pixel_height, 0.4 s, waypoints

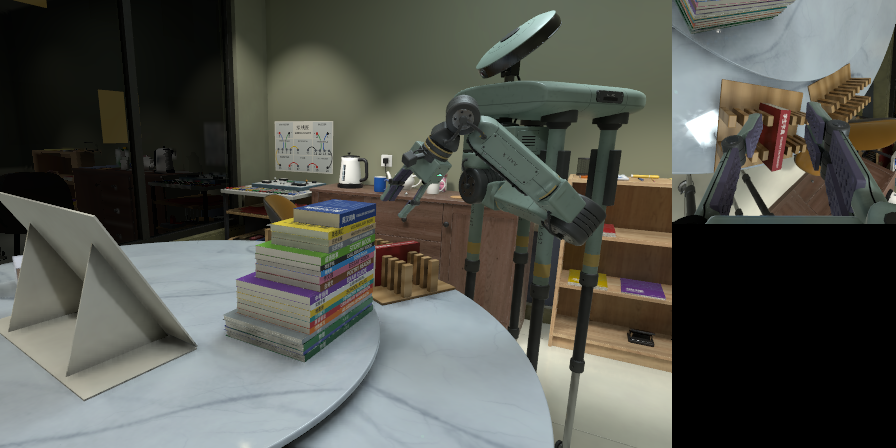R 148 158 993, -46 81 37, -52 -58 63, 46. Base. Camera 379, 0 21 98, 100 -1 0

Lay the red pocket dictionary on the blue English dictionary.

R397219158464518465500 B500500500
